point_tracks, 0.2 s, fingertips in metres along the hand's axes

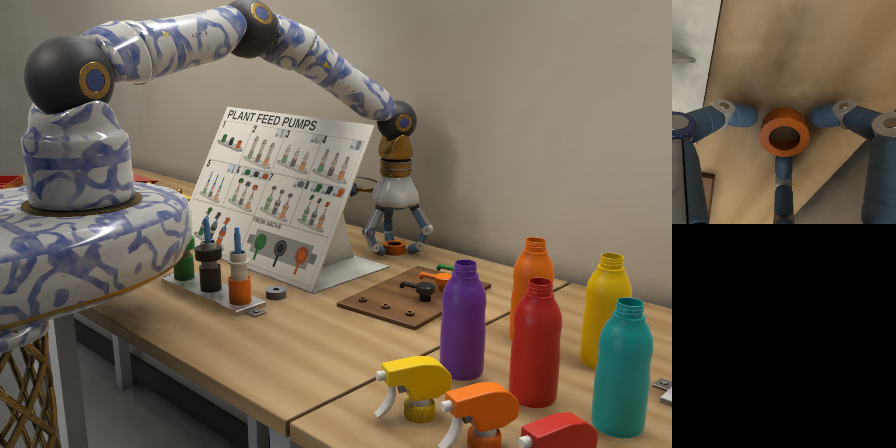R 113 50 1420, 0 96 27, 79 -17 59, 53, tips 0 -35 136, 30 17 136, -30 17 136. Base. Camera 435, -1 -96 -27
0: (394.3, 188.5, 1.387)
1: (379.1, 252.2, 1.398)
2: (406.8, 245.0, 1.442)
3 thumb: (0.000, -0.035, 0.136)
4 index: (0.030, 0.017, 0.136)
5 middle: (-0.030, 0.017, 0.136)
base: (0.000, 0.000, 0.000)

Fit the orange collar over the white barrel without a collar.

0: (394.3, 188.4, 1.387)
1: (381.0, 251.6, 1.401)
2: (405.0, 245.4, 1.439)
3 thumb: (0.000, -0.029, 0.132)
4 index: (0.026, 0.015, 0.132)
5 middle: (-0.026, 0.015, 0.132)
